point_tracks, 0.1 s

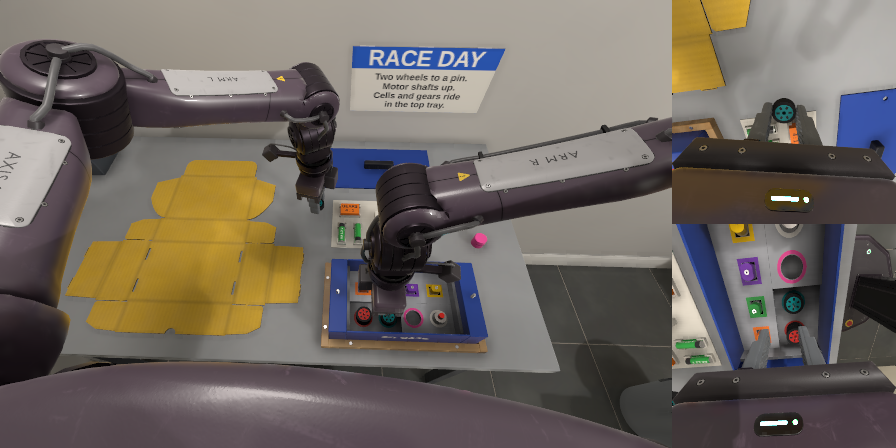R 81 138 577, 0 54 84, -3 84 -54, 36. L -43 -51 715, 0 54 84, 25 -82 52, 30. Base. Head 7 57. Camera 636, 0 -54 -84
0: (387.8, 270.7, 0.476)
1: (377.7, 282.6, 0.592)
2: (379.0, 311.9, 0.562)
10: (313.5, 165.2, 0.613)
11: (319.6, 192.9, 0.728)
12: (313.5, 209.7, 0.702)
base: (0.000, 0.000, 0.000)
head: (0.121, 0.994)

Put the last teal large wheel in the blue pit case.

0: (415.2, 250.1, 0.477)
1: (399.7, 264.6, 0.595)
2: (402.4, 296.4, 0.561)
10: (325.7, 173.7, 0.574)
11: (328.2, 206.9, 0.680)
12: (326.1, 214.2, 0.669)
